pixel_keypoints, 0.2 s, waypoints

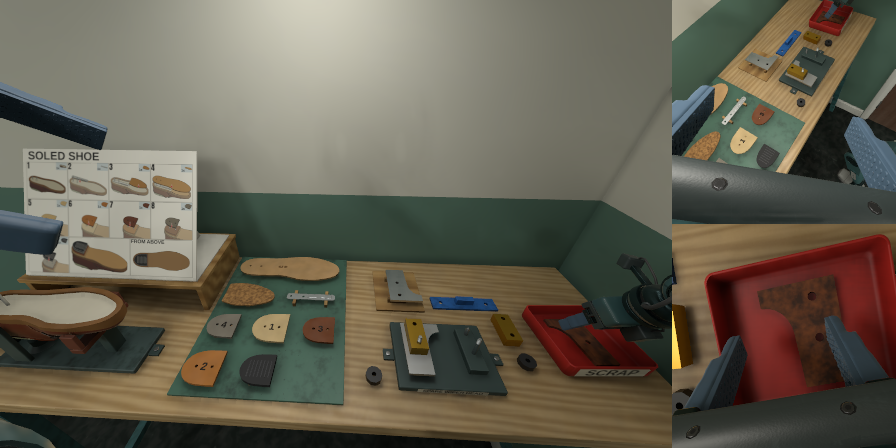R 520 209 540, 0 53 85, 100 -2 1, 67. L -188 -36 178, 72 25 65, 35 68 -64, 110. Base. Camera 531, 0 -84 -54

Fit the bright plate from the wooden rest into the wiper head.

R769599522699626518739625518 L052248503
